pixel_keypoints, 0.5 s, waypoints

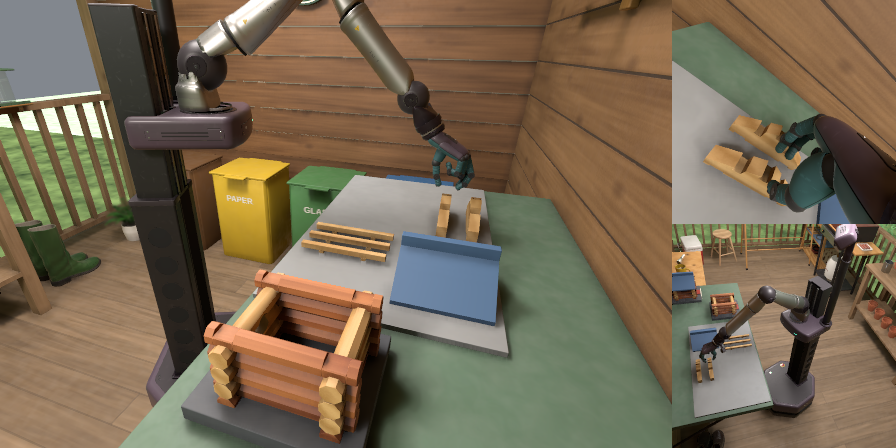R 296 -108 911, -1 89 45, 95 15 -27, 35, tips 15 22 124, 24 72 125, 6 71 125, -10 41 66, -21 39 60. Base. Camera 438, 2 -89 -45

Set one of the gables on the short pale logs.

R616400526596462525620467524t500500500i500500500m500500500r500500499l500500500 B500500500
